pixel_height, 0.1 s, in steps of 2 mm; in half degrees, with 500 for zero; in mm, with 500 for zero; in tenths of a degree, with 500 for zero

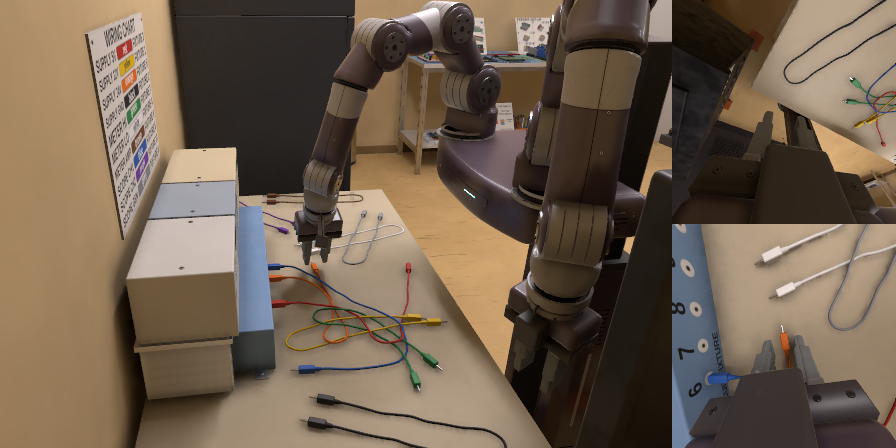R -40 574 1047, -8 95 30, 96 0 27, 30. L 266 458 539, 7 98 19, -55 -12 82, 32. Base. Camera 1415, 1 43 90, 100 -1 0

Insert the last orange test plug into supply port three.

R314260413500500500500 L536368478500500500500
